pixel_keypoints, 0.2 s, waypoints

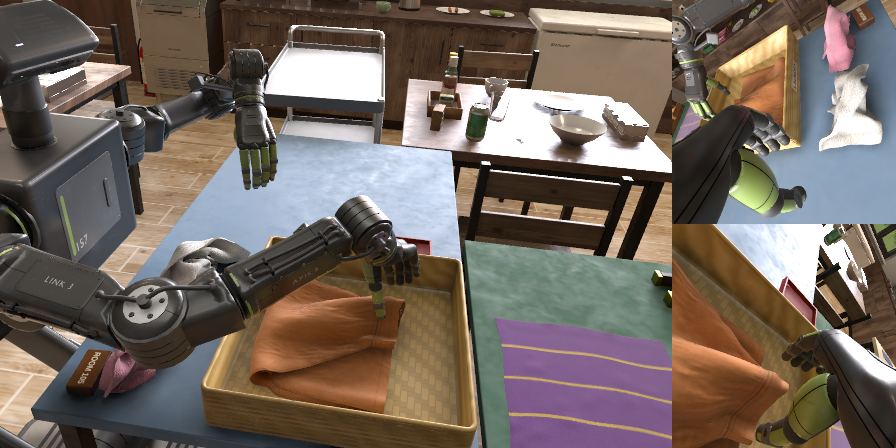R 89 121 917, 18 87 46, 30 -49 82, 80, tips 15 -1 124, 21 94 125, 4 95 125, -12 95 121, -28 94 107. L -181 -100 1103, -5 85 53, -26 -52 81, 52, tips 15 -14 124, 21 -80 125, 4 -80 125, -12 -81 122, -28 -83 109. Base. Camera 667, 5 -85 -52

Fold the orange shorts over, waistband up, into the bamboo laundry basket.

R539536520546649521555598517t500501500i500500500m500499500r500501500l500501500 L410344500410416498414437502t500500500i500500500m500500500r500500500l500500500
